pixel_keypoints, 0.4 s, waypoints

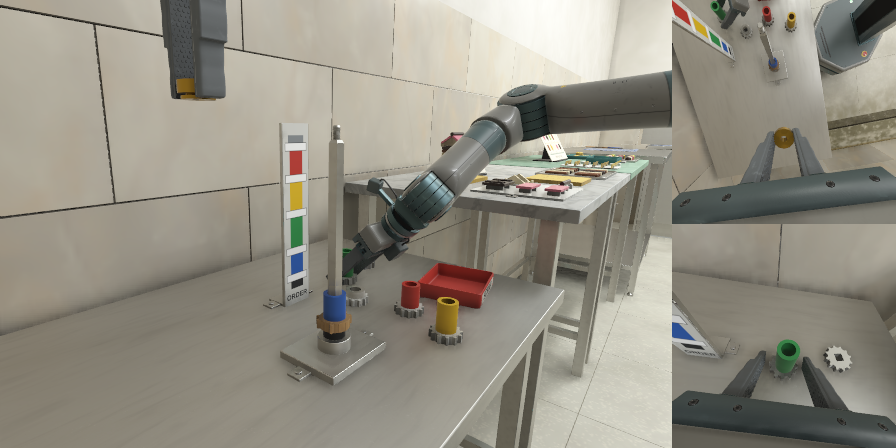R 19 104 861, -54 58 61, 65 -17 74, 66. L -123 -123 358, -1 97 23, 73 16 -66, 33. Base. Camera 318, 1 -97 -23

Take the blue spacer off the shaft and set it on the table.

R565496421513556425539541431 L352102500367289530355292471 B500500500
